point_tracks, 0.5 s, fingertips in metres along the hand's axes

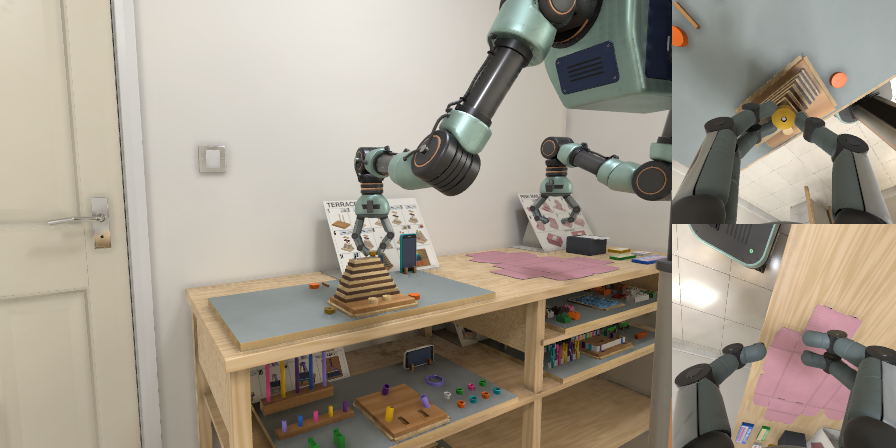R 685 -1 1234, 2 99 10, -76 -5 64, 35, tips 0 -26 130, 12 26 131, -12 25 131. L 97 69 1041, 2 99 10, 97 0 -24, 17, tips 0 19 145, 12 -16 147, -12 -14 146. Base. Camera 326, -2 -99 -10
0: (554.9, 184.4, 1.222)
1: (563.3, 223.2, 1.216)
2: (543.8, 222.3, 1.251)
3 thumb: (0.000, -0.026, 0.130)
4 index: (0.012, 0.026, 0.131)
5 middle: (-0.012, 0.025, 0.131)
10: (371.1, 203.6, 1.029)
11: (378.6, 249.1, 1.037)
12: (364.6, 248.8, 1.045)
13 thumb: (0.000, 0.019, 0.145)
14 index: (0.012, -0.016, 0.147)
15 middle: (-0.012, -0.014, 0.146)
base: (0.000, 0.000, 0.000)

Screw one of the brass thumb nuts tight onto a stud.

0: (555.0, 184.4, 1.222)
1: (563.4, 223.3, 1.216)
2: (543.9, 222.4, 1.251)
4 index: (0.012, 0.025, 0.131)
10: (371.5, 203.4, 1.030)
11: (373.2, 249.3, 1.031)
12: (370.5, 248.1, 1.052)
13 thumb: (0.000, 0.005, 0.139)
14 index: (0.012, -0.003, 0.142)
15 middle: (-0.012, -0.005, 0.142)
